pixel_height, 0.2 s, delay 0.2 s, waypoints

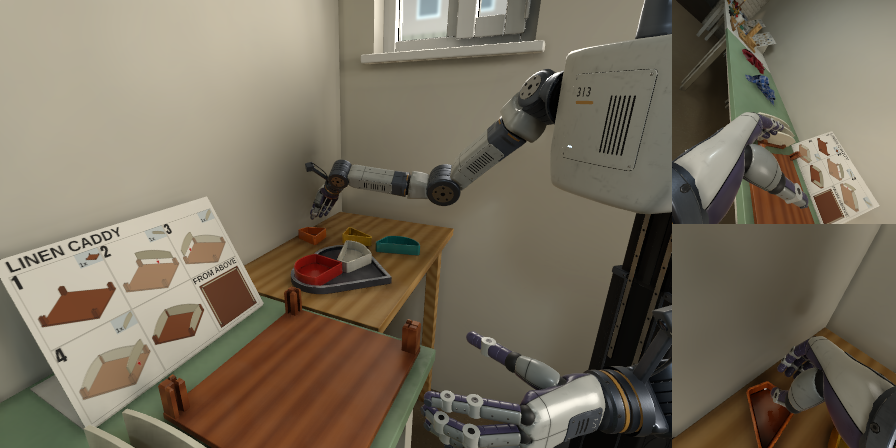R -91 407 1266, -46 89 1, 1 -1 100, 25, tips 15 27 125, 21 66 125, 4 67 125, -13 67 122, -28 70 109. L 131 296 336, -78 -1 62, 62 -8 78, 96, tips 15 12 123, 21 -106 124, 4 -106 125, -13 -107 122, -28 -104 102. Base. Camera 494, -1 33 94, 100 2 0

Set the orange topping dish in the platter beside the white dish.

R312215076501502500501t500499500l500500500 L457368198 B500500500
